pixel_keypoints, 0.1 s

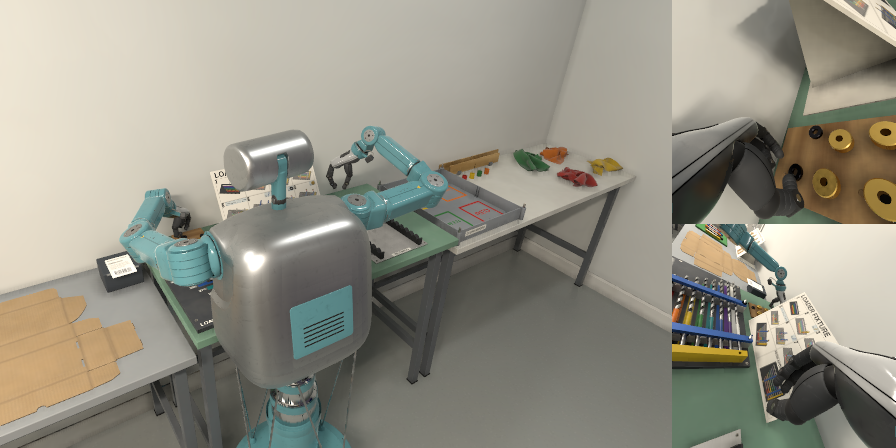R 13 -142 1724, -6 86 51, -98 -14 13, 19, tips 15 30 125, 24 63 125, 7 64 126. L -570 35 1766, -5 86 50, -17 49 -85, 16, tips 17 -25 106, 17 -69 108, 6 -44 74. Base. Camera 970, 5 -86 -50

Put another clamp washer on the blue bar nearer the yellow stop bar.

R504395500509442500496440500t500499500i500500500 L344476505346520508349515502t500500500i500500500m500500500 B500500500
